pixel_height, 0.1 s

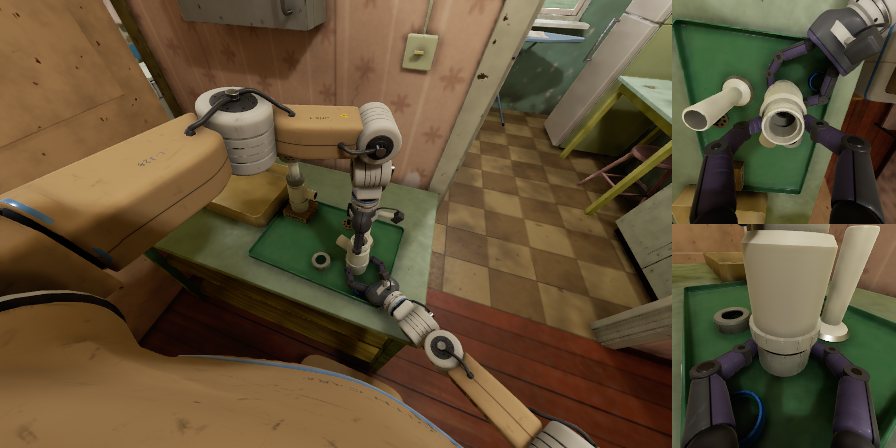R 66 602 337, -51 26 82, 85 0 53, 54, tips 0 -35 145, 0 35 146. L 61 489 342, 0 100 1, -23 1 -97, 39, tips 0 27 145, 0 -29 146. Base. Head 21 50. Camera 627, 0 77 64, 100 0 0

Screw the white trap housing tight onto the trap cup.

R357264025500500500485t500537486i500448475 L359241139499512500485t500467485i500549473 B500500500
